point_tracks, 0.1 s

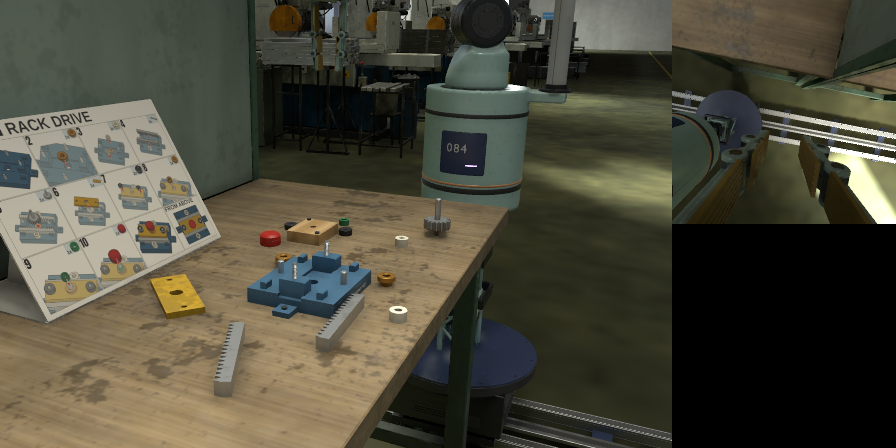R -20 -449 1745, -1 95 31, -93 -12 34, 46. Base. Camera 401, 1 -96 -30
0: (328.1, 14.8, 1.708)
1: (338.8, 61.0, 1.734)
2: (316.7, 60.1, 1.756)
base: (0.000, 0.000, 0.000)

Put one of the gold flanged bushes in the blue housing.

0: (327.6, 15.3, 1.660)
1: (338.8, 62.7, 1.686)
2: (315.5, 61.9, 1.705)
